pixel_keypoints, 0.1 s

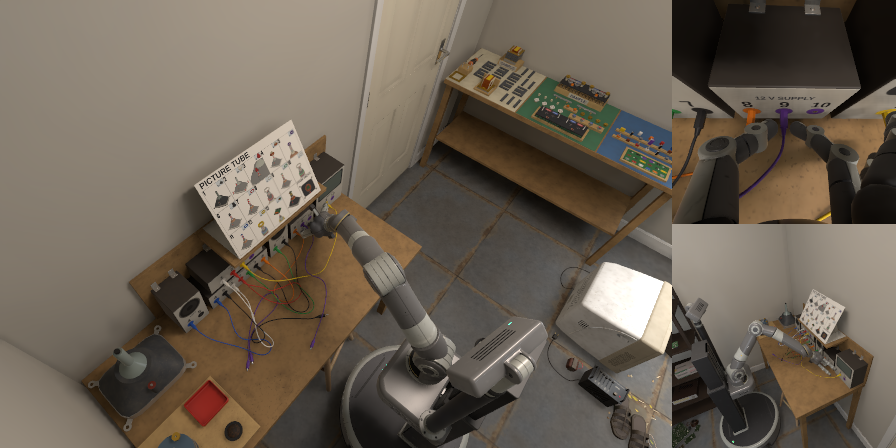R -122 12 1720, -55 6 84, 67 -57 48, 15, tips 0 -20 175, 30 126 155, 0 18 177, -30 126 156. Camera 1460, 7 -59 -81

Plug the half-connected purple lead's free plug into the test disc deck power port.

R489500486472507485479498488t500497500i500499501m500503500r500499501
